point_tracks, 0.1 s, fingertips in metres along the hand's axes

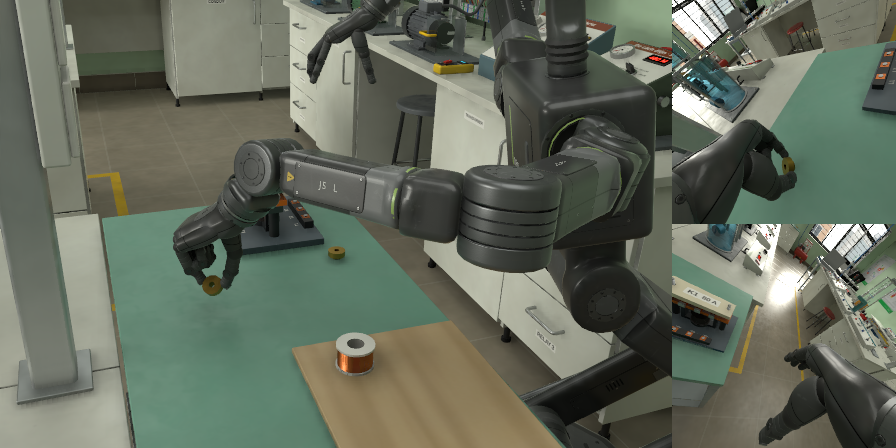R 13 -295 1434, -2 91 42, -100 -2 -1, 96, tips 15 -12 123, 21 106 124, 4 106 125, -13 107 122, -28 104 102. L -174 76 1009, 1 86 51, 96 13 -23, 12, tips 15 -28 124, 15 -65 125, 6 -45 63, -10 -42 56, -22 -42 51. Base. Camera 556, 2 -91 -42
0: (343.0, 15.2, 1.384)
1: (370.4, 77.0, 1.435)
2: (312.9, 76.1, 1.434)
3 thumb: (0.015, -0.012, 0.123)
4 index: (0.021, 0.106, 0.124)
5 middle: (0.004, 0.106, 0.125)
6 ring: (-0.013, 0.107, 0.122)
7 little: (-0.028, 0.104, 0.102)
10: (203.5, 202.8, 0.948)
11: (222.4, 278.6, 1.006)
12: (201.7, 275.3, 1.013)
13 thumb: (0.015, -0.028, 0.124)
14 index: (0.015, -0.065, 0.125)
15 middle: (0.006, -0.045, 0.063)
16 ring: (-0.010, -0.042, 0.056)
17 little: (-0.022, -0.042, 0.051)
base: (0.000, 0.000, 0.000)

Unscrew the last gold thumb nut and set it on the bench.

0: (342.9, 15.2, 1.384)
1: (370.4, 77.0, 1.435)
2: (312.8, 76.0, 1.434)
10: (209.8, 197.7, 0.964)
11: (219.4, 278.6, 1.006)
12: (206.4, 276.6, 1.010)
13 thumb: (0.017, -0.041, 0.120)
14 index: (0.017, -0.052, 0.121)
16 ring: (-0.011, -0.042, 0.056)
